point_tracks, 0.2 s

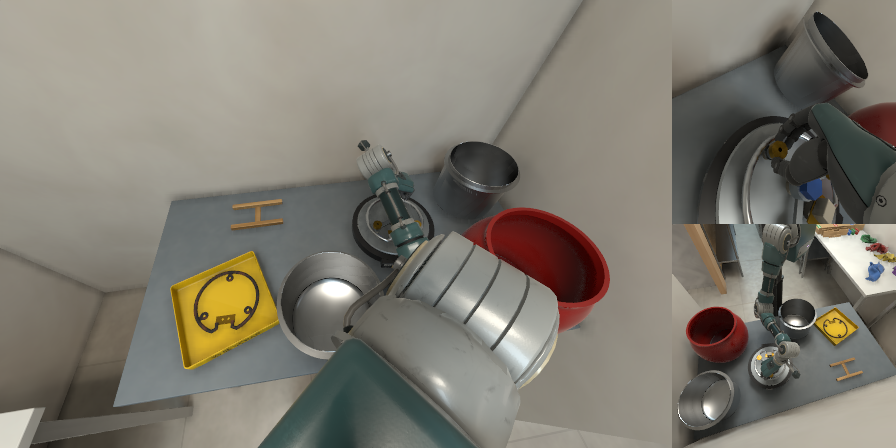R 188 -88 818, -1 56 83, 94 -29 20, 18, tips 15 30 124, 24 65 125, 6 63 125, -10 42 56, -22 42 51. Base. Head -48 56. Camera 734, 0 -56 -83
0: (400.4, 169.5, 0.719)
1: (387.0, 197.9, 0.814)
2: (397.3, 194.8, 0.822)
3: (0.015, 0.030, 0.124)
4: (0.024, 0.065, 0.125)
5: (0.006, 0.063, 0.125)
6: (-0.010, 0.042, 0.056)
7: (-0.022, 0.042, 0.051)
base: (0.000, 0.000, 0.000)
head: (-0.838, 0.976)

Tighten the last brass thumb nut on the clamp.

0: (399.5, 169.3, 0.719)
1: (388.5, 197.0, 0.817)
2: (395.1, 195.3, 0.821)
3: (0.018, 0.050, 0.118)
4: (0.023, 0.055, 0.122)
5: (0.005, 0.053, 0.121)
6: (-0.011, 0.043, 0.056)
7: (-0.021, 0.042, 0.051)
head: (-0.837, 0.976)
